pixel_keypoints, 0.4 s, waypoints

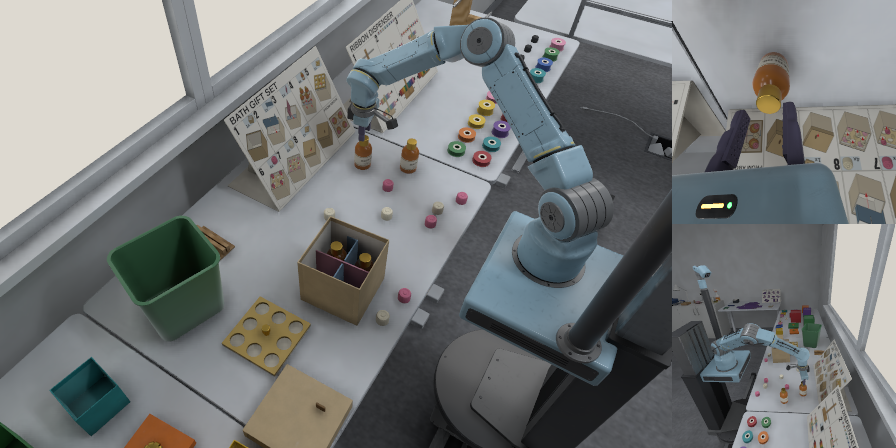R 76 -255 1485, -1 65 76, -38 70 -60, 41. Base. Camera 1093, 1 -65 -76

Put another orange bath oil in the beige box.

R527325513529366512521385513 B500500500
